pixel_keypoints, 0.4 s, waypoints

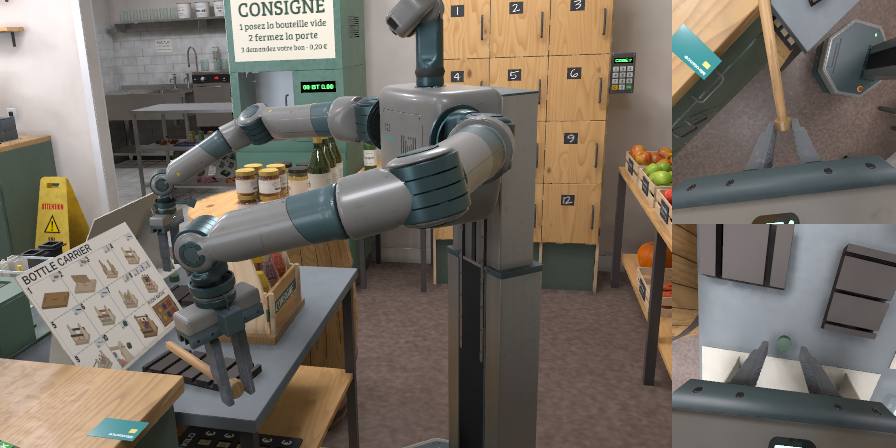R -508 123 2075, 5 96 28, -23 28 -93, 58. L -158 268 1073, 15 92 35, 75 -34 57, 29. Base. Camera 724, -5 -96 -28

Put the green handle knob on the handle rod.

R334521505 L386650500407742493396751508 B500500500
